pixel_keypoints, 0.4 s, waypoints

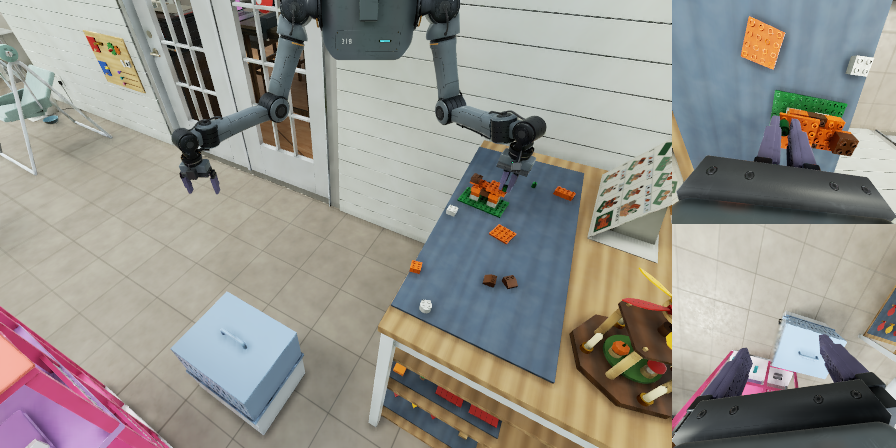R -501 -131 1273, 2 72 70, 100 3 -6, 94. L 574 -127 1133, 3 71 70, -78 -42 46, 14. Base. Camera 1698, -2 -72 -70

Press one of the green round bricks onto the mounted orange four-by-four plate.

R358407500 L680399503665442500670445506 B500500500
